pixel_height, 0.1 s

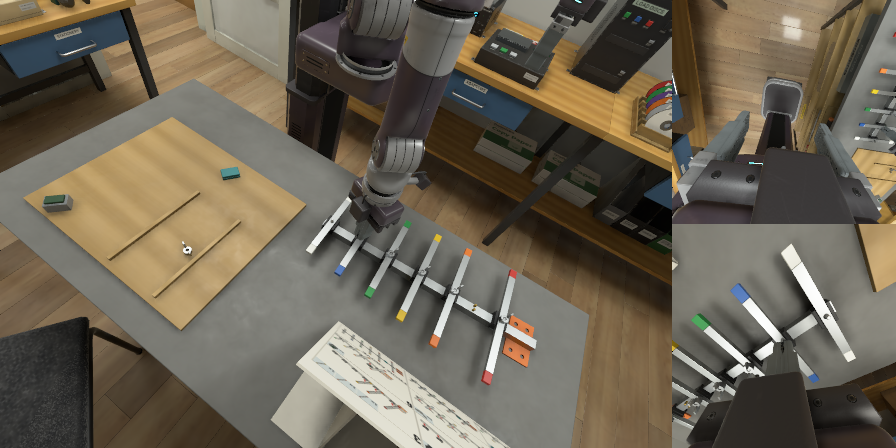R 143 531 358, 0 100 0, -55 0 84, 2. L 478 271 672, 0 100 0, -55 0 -83, 94. Base. Camera 593, 13 81 57, 99 -16 0

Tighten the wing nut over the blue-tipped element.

R362230062500554500498 L539052321500500500500 B500500500
